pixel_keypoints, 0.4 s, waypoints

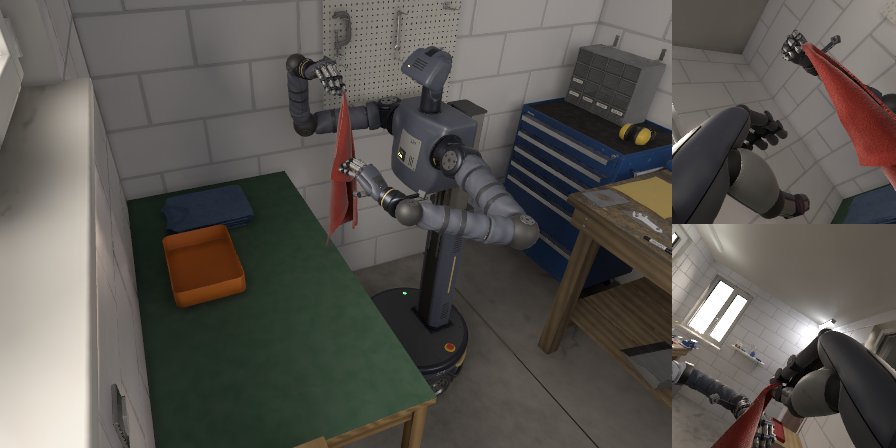R 15 -407 1466, 51 84 -20, 31 -39 -87, 0, tips 15 42 124, 22 52 126, 4 44 124, -13 47 122, -27 49 109. L 49 -129 1413, -64 2 77, 29 93 22, 70, tips 15 -4 124, 21 -90 125, 4 -89 125, -12 -90 122, -27 -91 108. Base. Camera 1333, 1 -82 -58

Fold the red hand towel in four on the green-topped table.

R484254500t504531484i497479491m501494496r500501500l500500500 L526446501509460511499423507t500500500i500500500m500500500r500500500l500500500 B500500500
